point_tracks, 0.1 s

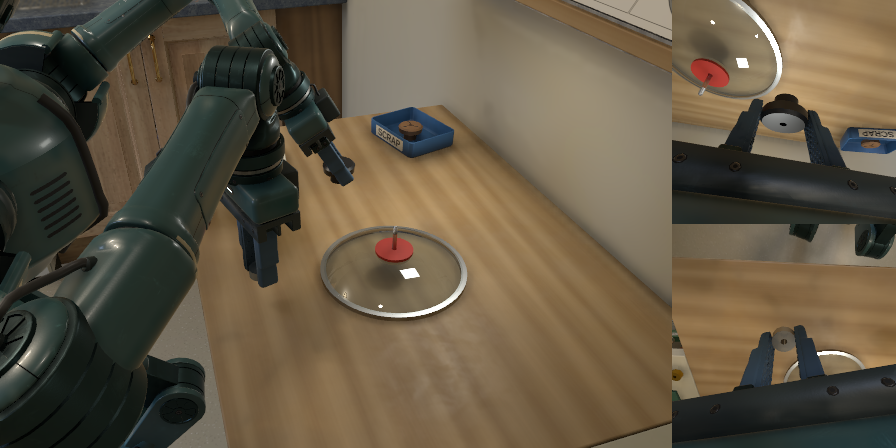R -82 46 656, 1 82 57, -54 -48 70, 24. L 5 -84 889, 50 64 58, -23 -55 80, 46. Base. Camera 551, -1 -83 -56
0: (249.4, 168.6, 0.588)
1: (268.5, 276.0, 0.641)
2: (250.3, 255.0, 0.671)
10: (294.4, 104.2, 0.819)
11: (333.2, 155.6, 0.916)
12: (343.7, 177.0, 0.863)
base: (0.000, 0.000, 0.000)

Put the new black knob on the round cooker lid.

0: (249.4, 168.5, 0.588)
1: (266.4, 273.5, 0.644)
2: (252.3, 257.2, 0.668)
10: (310.1, 108.9, 0.801)
11: (352.9, 165.3, 0.886)
12: (356.6, 185.1, 0.840)
